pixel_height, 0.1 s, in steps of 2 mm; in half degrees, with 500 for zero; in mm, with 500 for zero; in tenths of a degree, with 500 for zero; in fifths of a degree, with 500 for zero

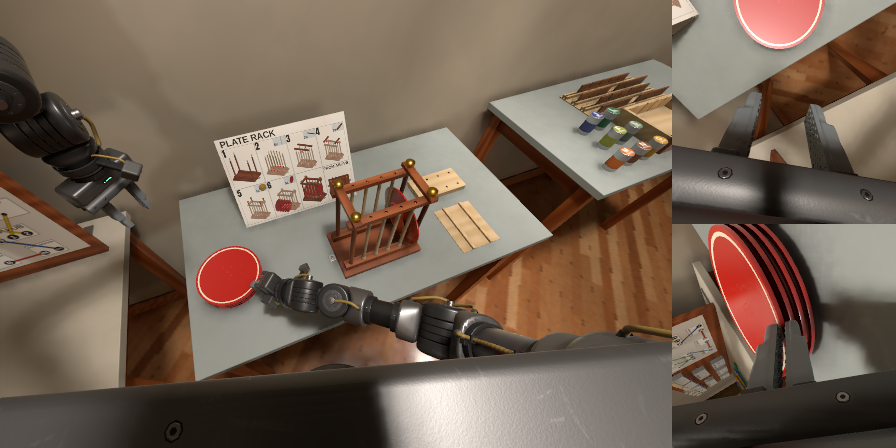R -228 747 287, -76 56 33, 51 83 -23, 5. L -411 448 330, 0 100 0, -38 1 -92, 40. Base. Head -4 56. Camera 1580, 0 83 56, 100 0 0

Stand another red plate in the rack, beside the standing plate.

R261287418500500500495 L135211566 B500500500 E501500
